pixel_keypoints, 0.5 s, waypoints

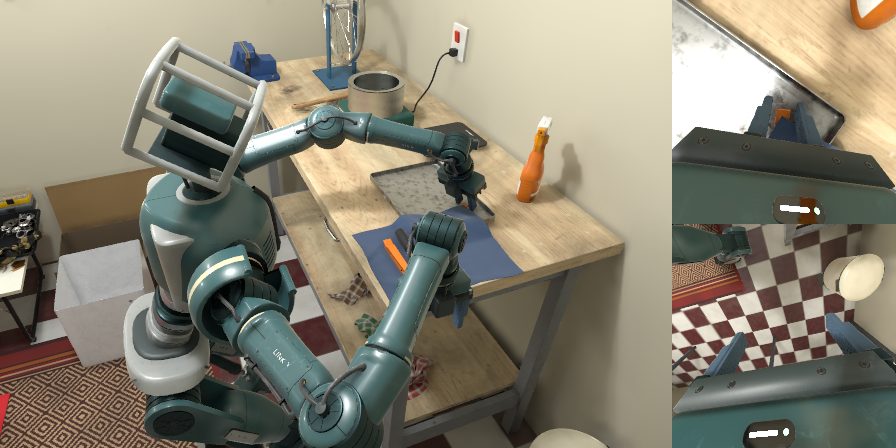R 157 181 864, 1 79 61, 94 -21 25, 110. L 337 -57 1296, 32 55 78, 67 45 -59, 32. Base. Camera 1647, -1 -79 -61

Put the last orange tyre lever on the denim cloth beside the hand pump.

R597580500 L622424500634471502622462498
